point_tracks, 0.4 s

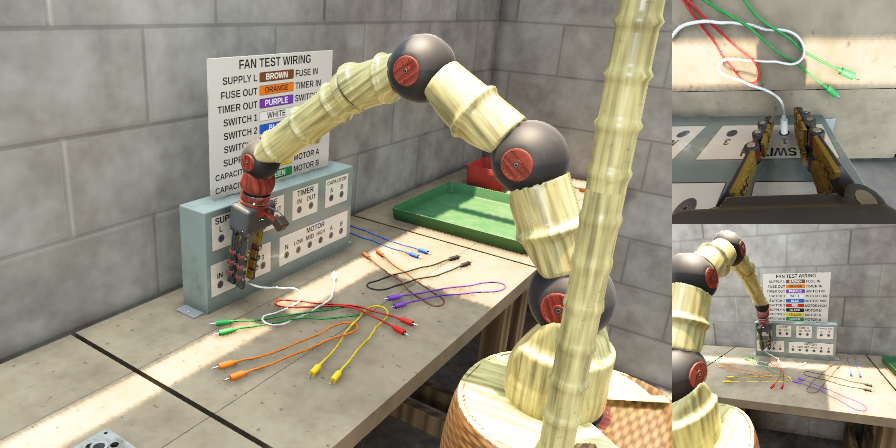R -206 112 1408, -19 88 44, -57 26 -78, 34. Base. Camera 681, 4 -94 -35
0: (250.0, 225.9, 1.355)
1: (251.2, 269.1, 1.429)
2: (234.8, 276.9, 1.387)
base: (0.000, 0.000, 0.000)

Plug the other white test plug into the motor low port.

0: (269.7, 210.4, 1.354)
1: (273.1, 255.2, 1.425)
2: (254.4, 261.3, 1.388)
